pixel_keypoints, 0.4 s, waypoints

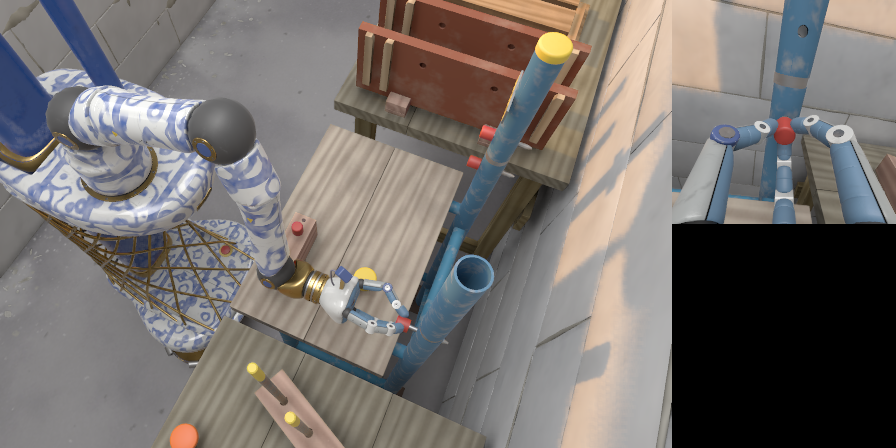R 114 178 905, 91 36 -19, -37 93 -5, 17, tips 0 -16 145, 15 8 145, -14 9 145. Base. Camera 1869, -1 -43 -90

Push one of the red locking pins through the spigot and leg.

R508611497573633498564665497t500526484i468480474m531482476 B500500500
